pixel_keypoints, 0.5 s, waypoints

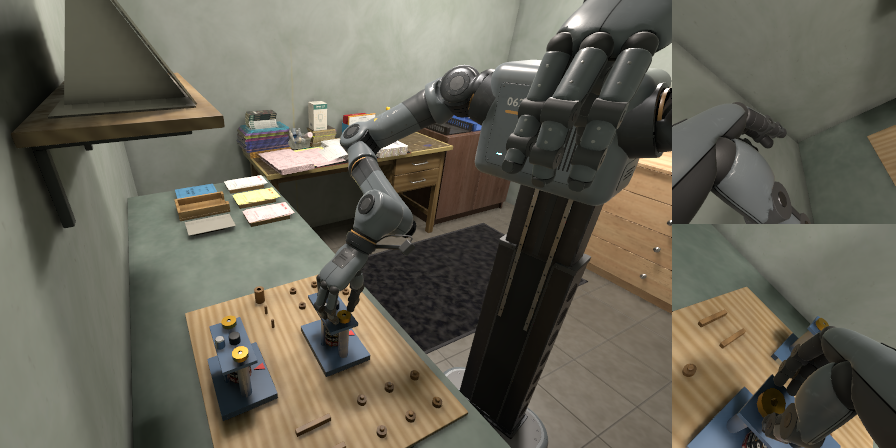R 11 181 757, -1 88 48, -78 29 -55, 31, tips 17 22 124, 26 70 125, 6 70 125, -13 40 67. L 190 -65 305, -1 88 48, 76 -31 58, 96, tips 17 13 122, 29 -106 123, 6 -107 125, -18 -107 121. Base. Camera 674, 1 -88 -48

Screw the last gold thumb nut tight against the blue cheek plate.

R503560492503620500504643485t499501499i500500500m500499500r500500500 L780135495750369497694408496 B500500500
